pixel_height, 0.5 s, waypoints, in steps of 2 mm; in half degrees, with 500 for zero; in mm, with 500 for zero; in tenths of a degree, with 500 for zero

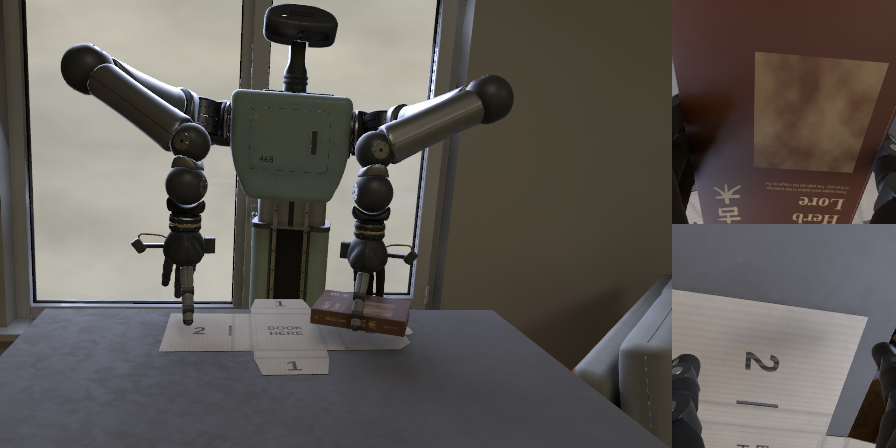R -274 378 1010, -1 100 0, -39 0 92, 126, tips 0 -74 146, 23 102 129, 0 74 147, -23 102 129. L 80 369 1016, 0 100 -1, -21 -1 -98, 123, tips 0 73 145, 23 -67 146, 0 -67 146, -23 -67 146. Base. Camera 1255, 1 19 98, 100 -7 0

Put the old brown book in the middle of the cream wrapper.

R178281451501403501500t500499500i500500500r500500500 L312304443500578500485t500474507i500516503m500516503r500516503 B500500500
